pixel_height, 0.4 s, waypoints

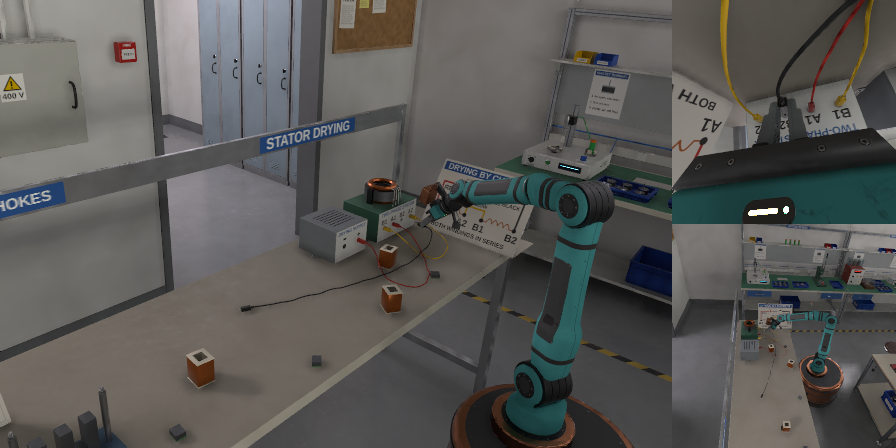R 393 866 2012, -49 75 44, -67 -1 -74, 12. Base. Camera 949, 2 40 91, 100 -6 0

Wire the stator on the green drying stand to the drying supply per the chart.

R414220068501499500489 B500500500
